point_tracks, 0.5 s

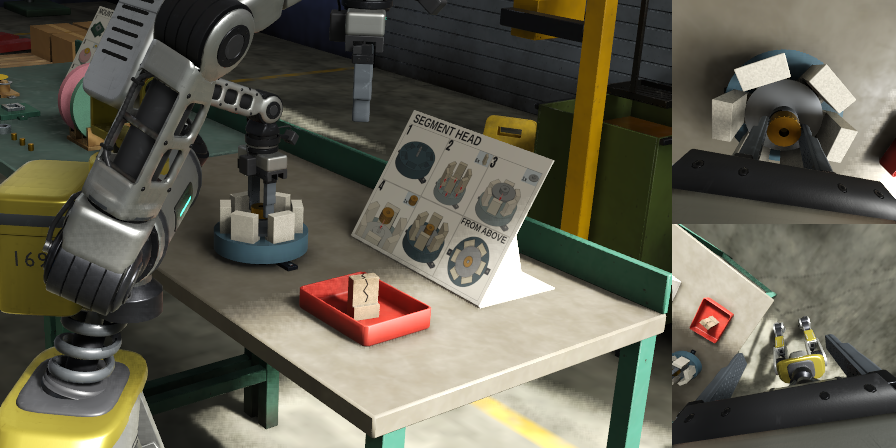R 34 -158 1371, -4 94 34, -5 34 -94, 110. L -151 -33 2155, -4 94 34, 60 29 -74, 42. Base. Camera 798, 4 -94 -34
0: (365.8, 5.7, 1.331)
1: (362.7, 88.9, 1.432)
2: (359.9, 112.0, 1.310)
10: (261.3, 149.5, 2.114)
11: (268.9, 211.1, 2.132)
12: (252.2, 202.6, 2.177)
base: (0.000, 0.000, 0.000)

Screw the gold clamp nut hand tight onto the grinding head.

0: (365.8, 5.7, 1.331)
1: (362.6, 88.9, 1.432)
2: (359.8, 111.9, 1.310)
10: (261.4, 150.0, 2.115)
11: (255.0, 210.8, 2.133)
12: (265.8, 203.7, 2.177)
